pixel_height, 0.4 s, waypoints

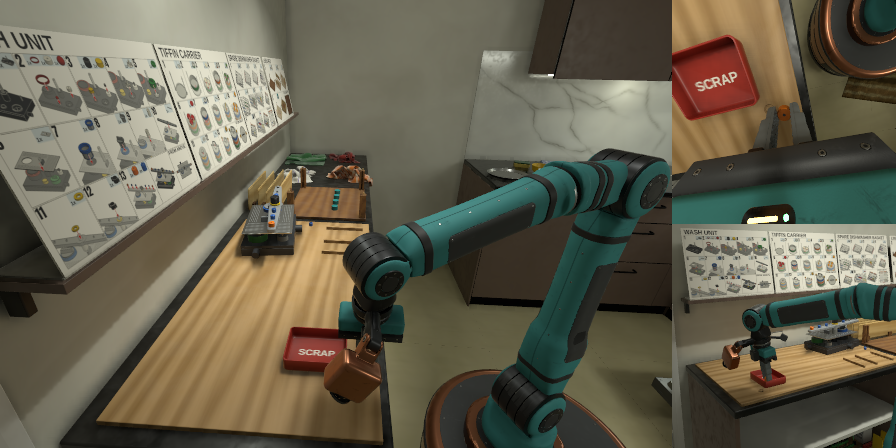R 71 499 488, 2 99 15, 100 0 -9, 18. Camera 579, 1 42 91, 100 -2 0

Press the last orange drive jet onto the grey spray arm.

R350314106500494501491
